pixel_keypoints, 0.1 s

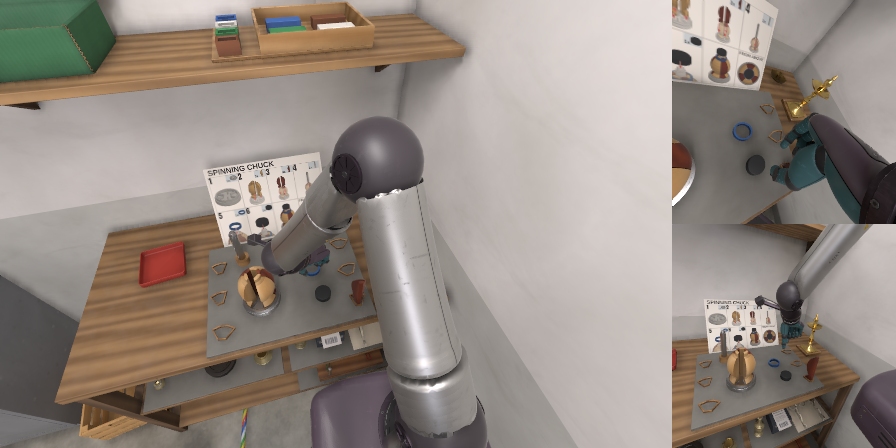R -75 119 827, 0 65 76, 48 -67 57, 18, tips 15 24 125, 15 69 126, 7 43 74, -10 40 66, -21 39 60. Camera 912, 0 -66 -75

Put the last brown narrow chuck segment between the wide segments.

R500528499498577490500558501t500500500i500500500m500500500r500500500l500500500
